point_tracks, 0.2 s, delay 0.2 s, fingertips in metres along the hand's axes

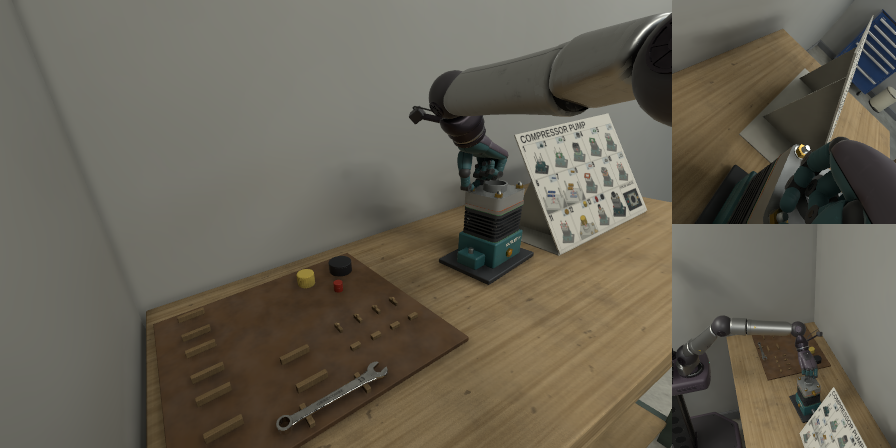R 300 -72 711, 10 91 40, 80 -31 51, 2, tips 15 34 107, 19 57 108, 7 45 63, -10 43 56, -22 42 51. Base. Camera 417, -9 -91 -40
0: (477.1, 133.8, 0.663)
1: (469.9, 191.4, 0.706)
2: (475.6, 188.8, 0.717)
3 thumb: (0.015, 0.034, 0.107)
4 index: (0.019, 0.057, 0.108)
5 middle: (0.007, 0.045, 0.063)
6 ring: (-0.010, 0.043, 0.056)
7 little: (-0.022, 0.042, 0.051)
base: (0.000, 0.000, 0.000)

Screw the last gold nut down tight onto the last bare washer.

0: (475.9, 134.9, 0.666)
1: (467.6, 192.8, 0.705)
2: (475.7, 189.2, 0.721)
3 thumb: (0.015, 0.028, 0.108)
4 index: (0.018, 0.062, 0.108)
5 middle: (0.007, 0.044, 0.063)
6 ring: (-0.011, 0.042, 0.056)
